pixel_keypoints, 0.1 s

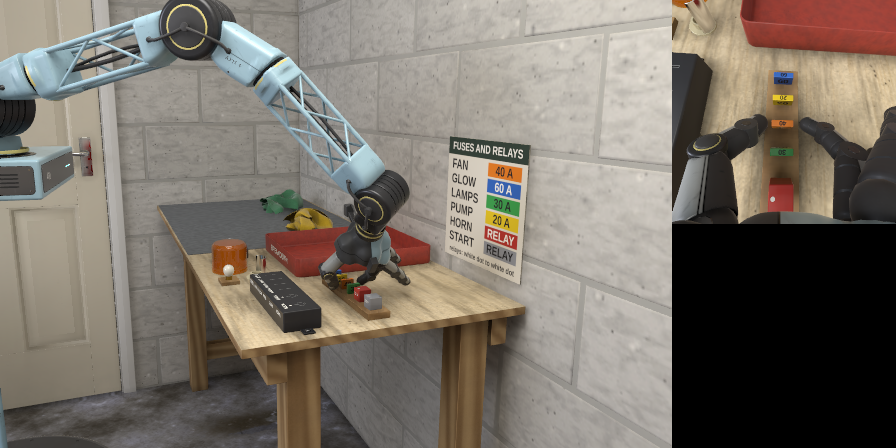R 29 125 1322, -21 63 75, 94 -10 34, 43, tips 0 -35 176, 30 125 156, 0 32 178, -30 125 156. Base. Camera 434, 0 -98 -21

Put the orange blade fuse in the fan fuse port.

R525533500500583501524579499t500503500i500500500m500497500r500500500 B500500500
